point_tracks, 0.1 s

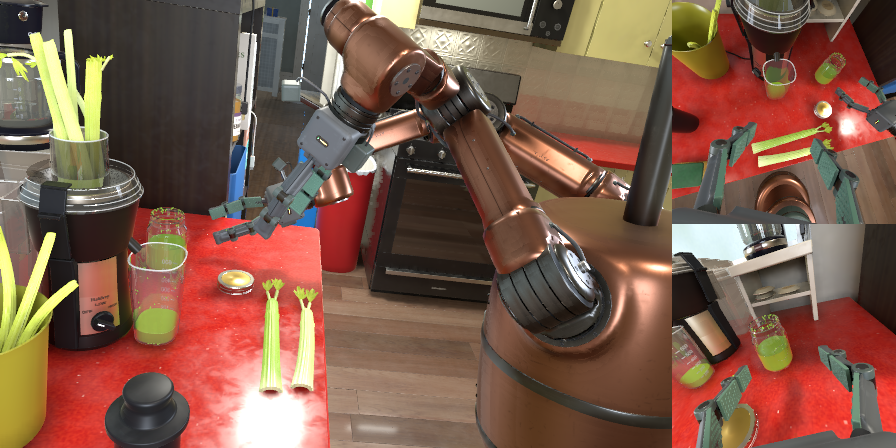R -254 1 1133, -94 32 -14, -27 -41 87, 112. L -76 -16 778, -51 68 52, 40 -35 85, 92. Camera 569, 15 -91 -39
0: (269.9, 205.8, 1.151)
1: (219.0, 237.0, 1.076)
2: (214.0, 211.5, 1.191)
10: (324.3, 150.9, 0.715)
11: (300.6, 200.5, 0.826)
12: (263.4, 225.9, 0.730)

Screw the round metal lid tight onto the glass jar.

0: (265.4, 201.5, 1.169)
1: (215.5, 232.6, 1.095)
2: (210.5, 207.5, 1.209)
10: (303.8, 159.8, 0.767)
11: (291.8, 210.3, 0.877)
12: (250.2, 231.6, 0.784)
